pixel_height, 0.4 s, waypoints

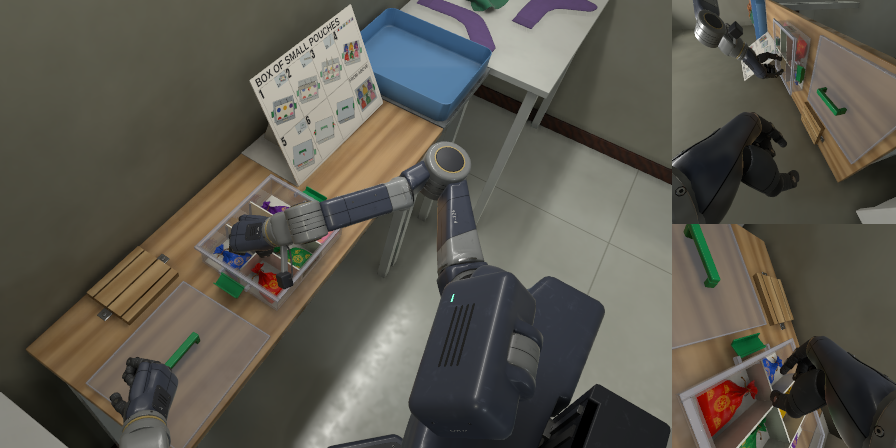R -96 987 661, 2 94 34, -100 0 6, 15, tips 15 26 124, 15 68 125, 6 44 74, -10 41 66, -22 39 59. L -258 892 333, -72 57 39, -48 0 -88, 24, tips 15 -20 124, 15 -74 126, 6 -43 74, -10 -40 66, -21 -39 60. Base. Camera 1086, 7 79 60, 100 -9 0

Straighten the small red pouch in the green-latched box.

R264262094499556496501t500500500i500500500m500500500r500500500l500500500 L129383193t500500500i500500500m500500500r500500500l500500500 B500500500
